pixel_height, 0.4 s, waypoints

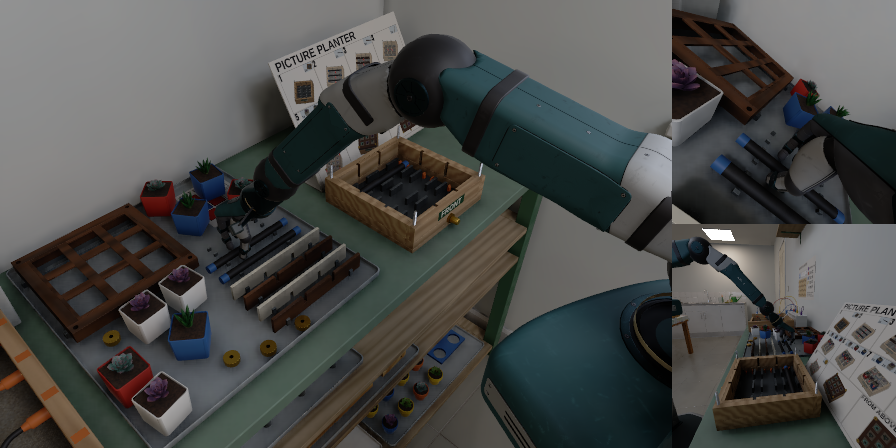R -201 708 763, -4 100 -5, -73 1 69, 13, tips 15 27 125, 16 66 126, 7 44 74. Base. Camera 730, -1 65 76, 100 1 0

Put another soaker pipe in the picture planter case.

R235249017500500500495t500506500i500494500m500500500
